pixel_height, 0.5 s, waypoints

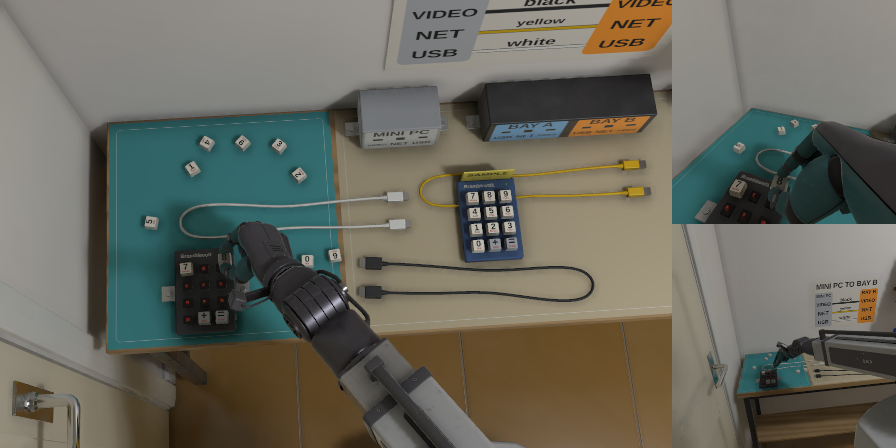R -152 1268 312, -58 81 -4, -6 0 100, 0, tips 15 36 122, 16 63 122, 7 33 71, -8 29 64, -17 31 57. Base. Camera 1340, 1 96 28, 100 -1 0

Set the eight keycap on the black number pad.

R213260069500500500500t501506499i501494499m500500503r499501501l500500504
